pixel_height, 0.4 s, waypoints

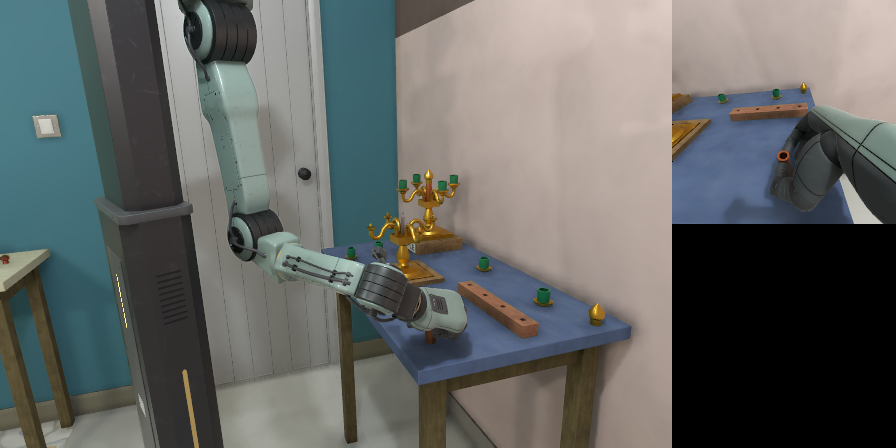R 176 430 809, -2 74 67, 100 0 3, 7, tips 22 36 129, 24 72 131, 8 53 90, -13 49 79. Base. Camera 470, -1 25 97, 100 5 0

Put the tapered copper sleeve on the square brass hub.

R430323040500499500493t501514493i503486492m500499493r500500494 B500500500
